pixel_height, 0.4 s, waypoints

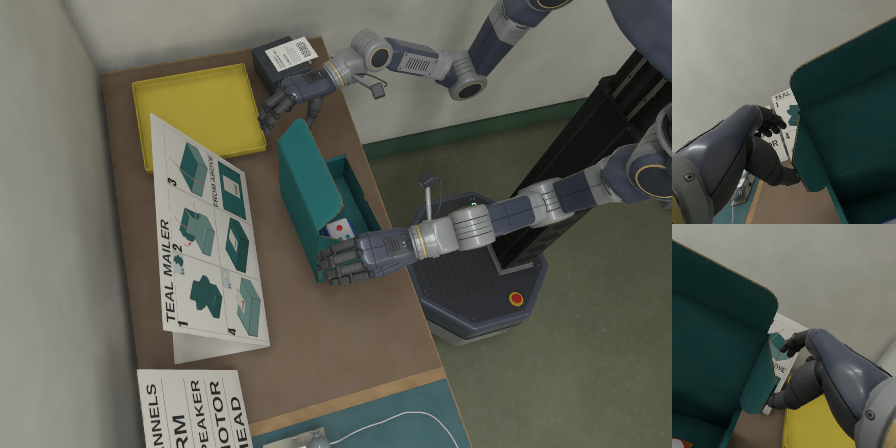R -53 852 614, -44 78 -44, -76 -59 -27, 70, tips 17 4 125, 23 89 126, 6 89 126, -10 40 66, -22 39 60. L 61 851 335, -62 78 0, 73 59 34, 70, tips 17 -5 124, 21 -90 126, 4 -89 126, -12 -90 122, -28 -92 108. Base. Camera 1058, 6 90 43, 100 -6 0

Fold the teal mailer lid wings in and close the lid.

R288142200491489477499t503501500i500500500m500500500l500500500 L333243201523511490499t504499500r500500500l500500500 B500500500
